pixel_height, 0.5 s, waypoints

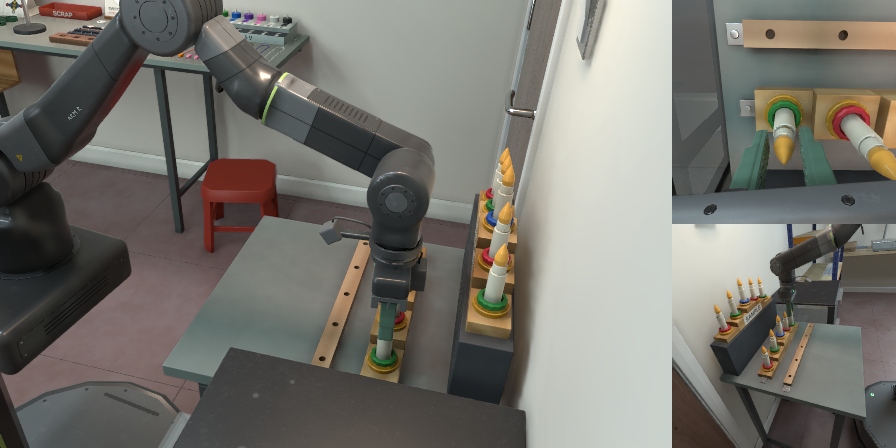R 94 581 637, 0 100 0, 15 0 99, 26. Base. Camera 680, 2 54 84, 100 -4 0

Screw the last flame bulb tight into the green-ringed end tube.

R386322099499374500500 B500500500
